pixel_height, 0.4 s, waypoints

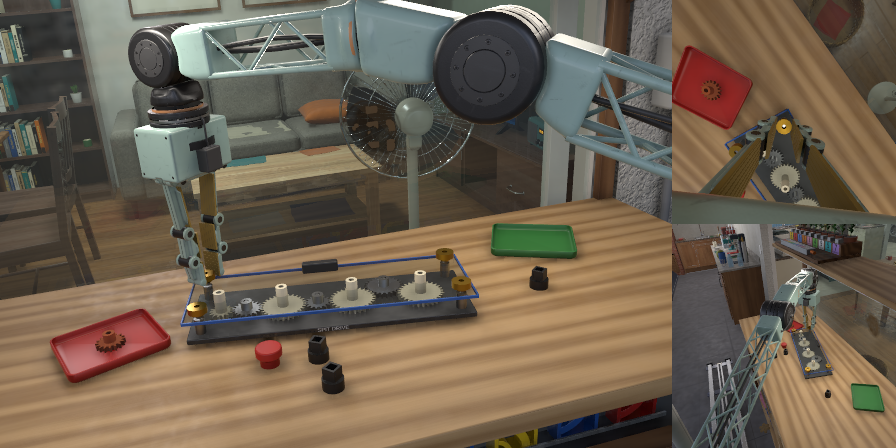R -248 422 935, 0 100 0, 55 0 84, 28. Base. Camera 495, -3 36 93, 100 7 0

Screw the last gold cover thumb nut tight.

R203265073500578500472 B500500500
